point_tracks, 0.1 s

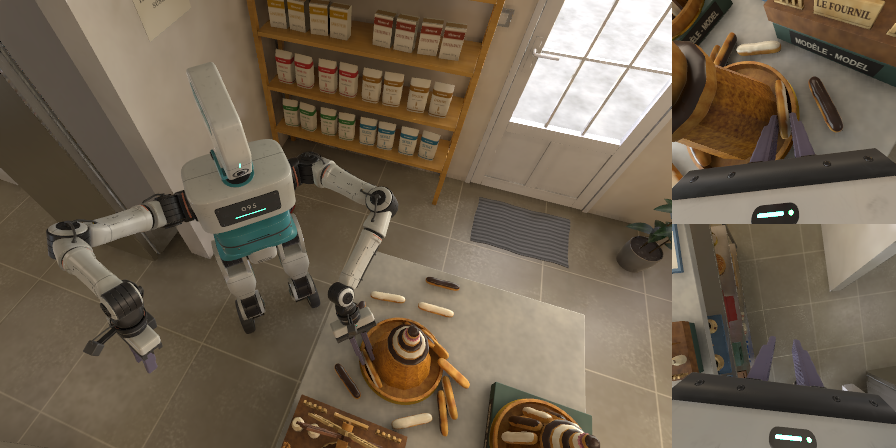R -473 343 940, -15 73 67, -80 -49 35, 32. L 97 425 1204, 32 85 41, -91 39 -11, 22. Base. Camera 1276, -1 -58 -82
0: (135.1, 335.3, 0.859)
1: (151.6, 367.2, 0.931)
2: (138.8, 354.3, 0.949)
10: (354.2, 328.7, 1.154)
11: (359.5, 359.2, 1.202)
12: (371.4, 353.6, 1.206)
base: (0.000, 0.000, 0.000)

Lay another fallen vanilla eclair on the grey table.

0: (135.1, 335.3, 0.859)
1: (151.7, 367.2, 0.931)
2: (138.8, 354.3, 0.949)
10: (354.2, 328.5, 1.154)
11: (360.2, 358.8, 1.201)
12: (370.7, 353.8, 1.205)
